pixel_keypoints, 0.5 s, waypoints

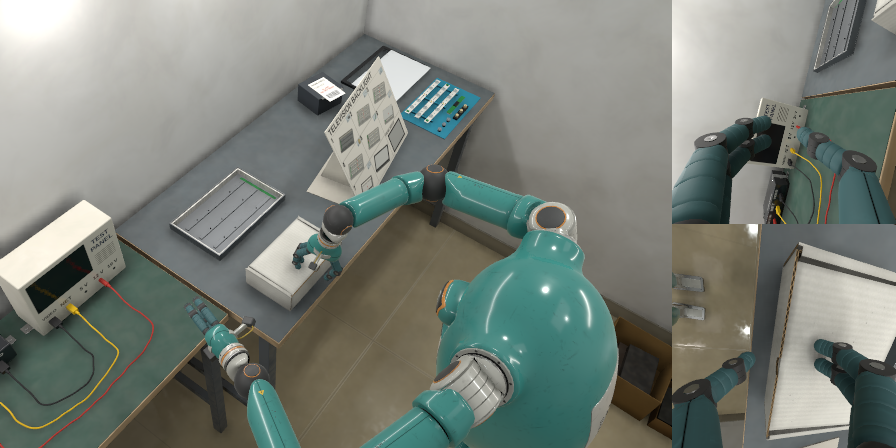R -58 121 1613, -27 56 79, -89 -46 2, 64, tips 0 -41 145, 12 41 146, -12 42 146. L -312 196 1365, -61 -53 60, 22 61 76, 27, tips 0 23 145, 12 -22 147, -12 -22 147. Base. Camera 1386, 9 -64 -76

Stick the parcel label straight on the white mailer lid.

R497506482490555480473536482t500516500i500485500m500484500 L388678500366636502357618498t500500500i500500500m500500499 B500500500
